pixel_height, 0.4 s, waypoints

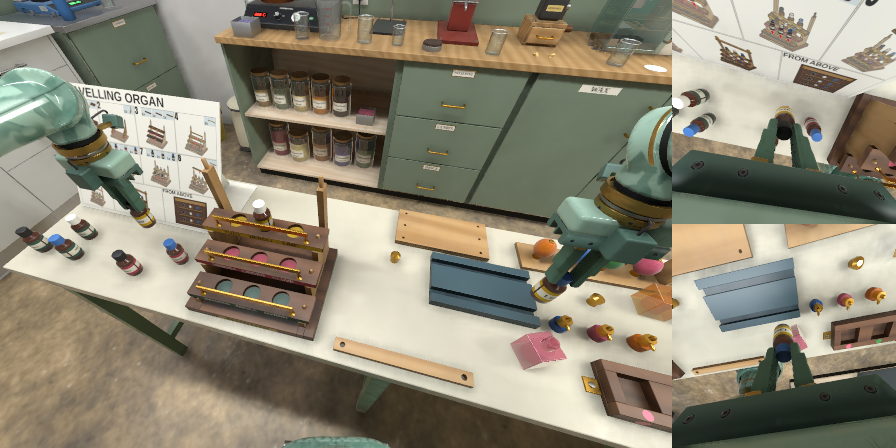R 344 356 198, -4 99 -16, 98 1 -22, 19. L -415 389 381, -1 100 0, 97 1 -23, 19. Base. Head 0 50. Camera 520, 0 77 64, 100 0 0

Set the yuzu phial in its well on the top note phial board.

R564275164500500500481 L163189207499500499482 B500500500
